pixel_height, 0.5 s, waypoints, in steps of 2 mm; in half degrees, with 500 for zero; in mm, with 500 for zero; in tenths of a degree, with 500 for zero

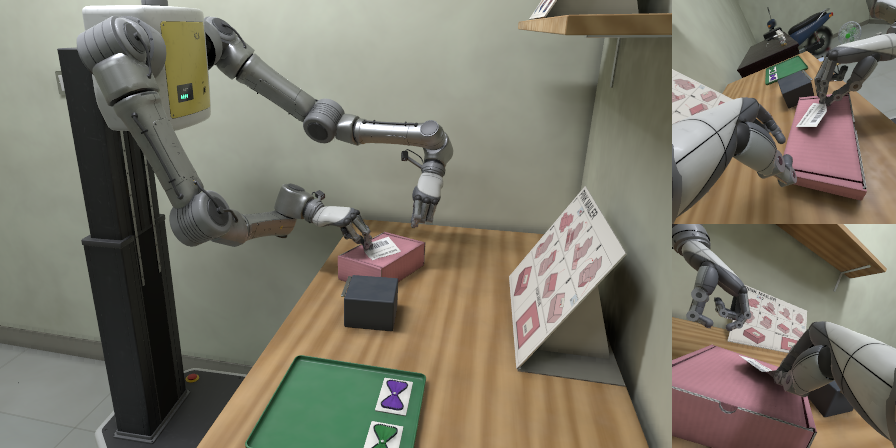R 74 531 1285, 61 79 -10, 60 -54 -60, 0, tips 18 46 133, 19 57 136, 7 53 133, -11 47 60. L 208 510 1362, -24 97 -3, 10 5 99, 10, tips 17 -32 122, 18 -69 123, 7 -47 80, -11 -44 71. Base. Camera 1430, 0 35 94, 100 1 0

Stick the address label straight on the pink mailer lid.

R366240454500500500500t491520491i504487495m499493496r500499500 L413224460500500500499t500500500i500500499m500499500r500500500 B501500500
